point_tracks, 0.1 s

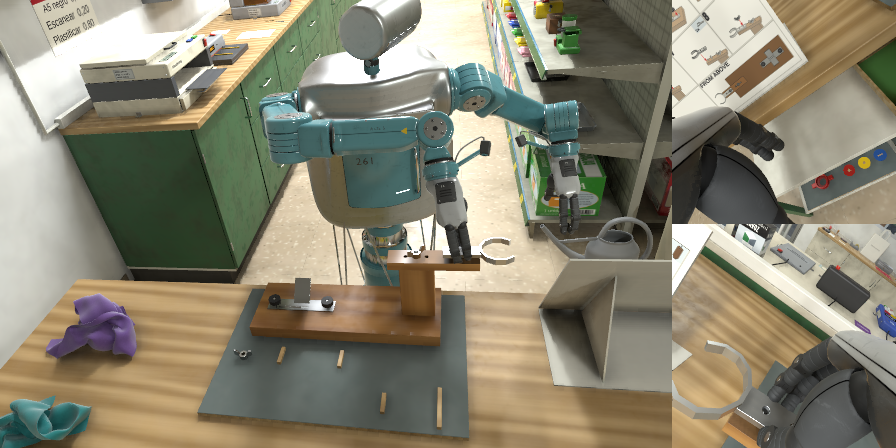R 235 47 932, 30 80 52, -17 58 -79, 21, tips 14 29 124, 23 64 125, 6 65 125. L 523 -27 1184, 12 73 68, -6 -68 73, 96, tips 15 12 123, 21 -106 124, 4 -106 125. Base. Camera 812, -13 -81 -58
0: (449.9, 194.7, 0.869)
1: (460.9, 241.3, 0.948)
2: (461.5, 254.9, 0.916)
3: (0.014, 0.029, 0.124)
4: (0.023, 0.064, 0.125)
5: (0.006, 0.065, 0.125)
10: (565.7, 171.1, 1.103)
11: (546.7, 195.8, 1.227)
12: (565.6, 228.1, 1.141)
13: (0.015, 0.012, 0.123)
14: (0.021, -0.106, 0.124)
15: (0.004, -0.106, 0.125)
base: (0.000, 0.000, 0.000)

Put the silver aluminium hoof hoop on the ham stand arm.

0: (449.8, 196.9, 0.872)
1: (460.9, 245.7, 0.945)
2: (461.4, 254.3, 0.924)
3: (0.016, 0.047, 0.118)
4: (0.023, 0.054, 0.122)
5: (0.006, 0.056, 0.122)
10: (565.6, 171.0, 1.103)
11: (546.6, 195.8, 1.227)
12: (565.5, 228.0, 1.142)
